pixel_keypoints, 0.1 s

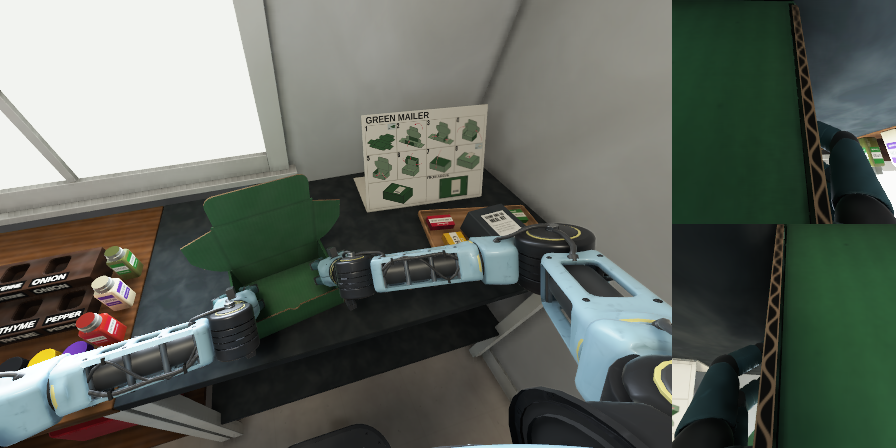R -21 109 684, -26 6 96, -91 34 -26, 3, tips 18 -8 128, 19 11 127, -19 10 129, -19 -9 129. L -230 180 614, -33 6 94, -90 29 -33, 10, tips 18 9 129, 19 -17 130, -19 -13 130, -19 10 129. Base. Head -15 47. Camera 612, 0 -68 -73

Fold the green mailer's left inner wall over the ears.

R504572512494560508489564511t500518490i500477486m500469479r500532478 L402636515400617516408612510t500480489i500528485m500533478r500469479 B500500500
